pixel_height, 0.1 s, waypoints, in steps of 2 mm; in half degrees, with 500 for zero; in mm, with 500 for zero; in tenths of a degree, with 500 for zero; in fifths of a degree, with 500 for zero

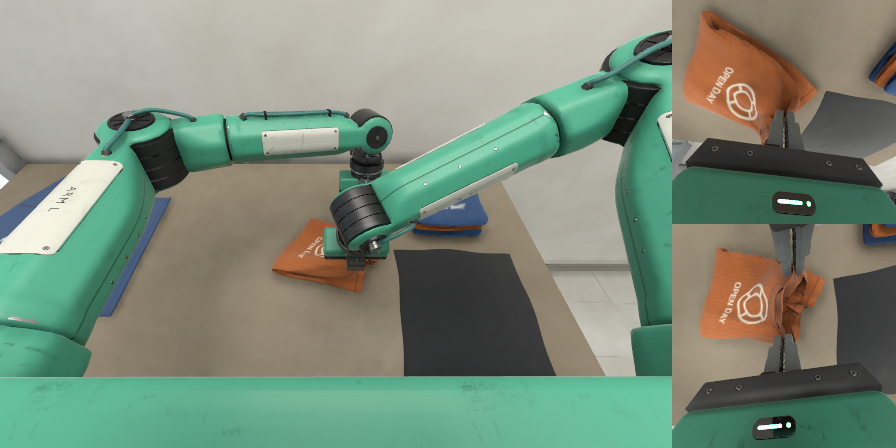R 34 494 291, 0 97 26, 100 0 0, 4. L 62 496 390, 0 95 -30, 100 0 0, 4. Base. Head 0 52. Camera 1407, 0 79 61, 100 0 0

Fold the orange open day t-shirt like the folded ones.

R346257457500500499502 L357220456501500499503 B498488500 E501500
